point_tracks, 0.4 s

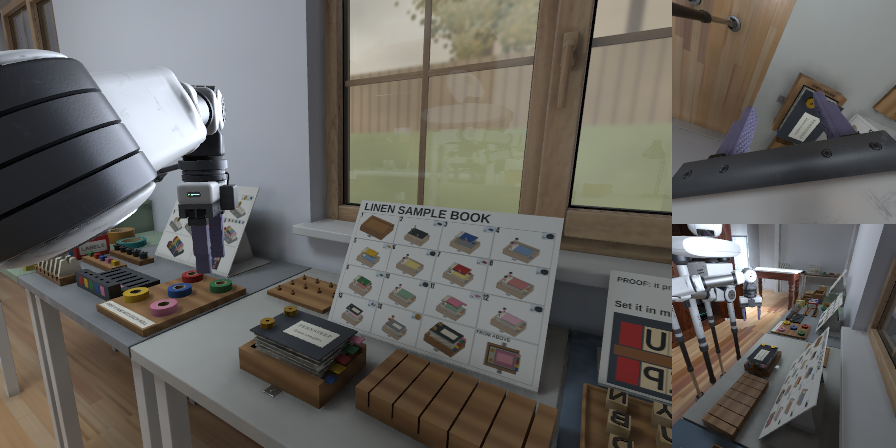R -197 52 566, 1 98 21, -7 -21 98, 70. Base. Camera 392, -1 -98 -21
0: (204.0, 180.0, 0.541)
1: (202.0, 265.2, 0.522)
2: (217.5, 248.3, 0.610)
base: (0.000, 0.000, 0.000)

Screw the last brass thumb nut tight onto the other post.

0: (203.4, 179.2, 0.541)
1: (201.2, 264.6, 0.521)
2: (216.8, 247.8, 0.609)
